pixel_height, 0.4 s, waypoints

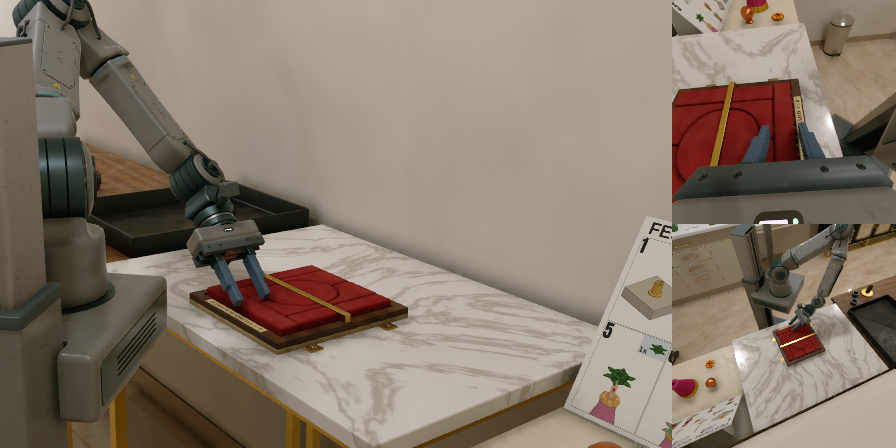R -119 467 1262, 47 67 -58, -78 0 -63, 40. Base. Camera 515, 1 27 96, 100 -4 0

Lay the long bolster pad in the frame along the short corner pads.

R249289055500500500500 B500500500
